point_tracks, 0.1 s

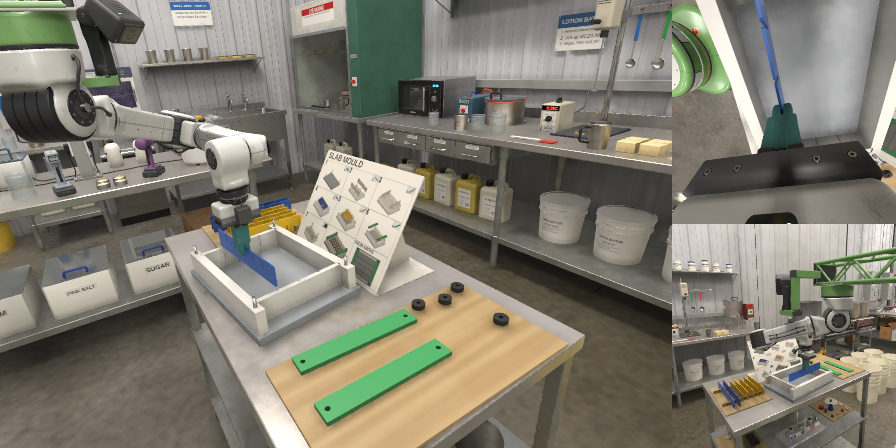R -220 58 915, 7 92 40, 78 -30 55, 2. Base. Camera 526, -7 -92 -39
0: (233.6, 199.9, 0.867)
1: (238.1, 249.0, 0.909)
2: (246.5, 245.9, 0.921)
base: (0.000, 0.000, 0.000)

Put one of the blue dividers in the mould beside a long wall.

0: (234.3, 203.4, 0.871)
1: (239.1, 252.0, 0.913)
2: (246.9, 249.1, 0.924)
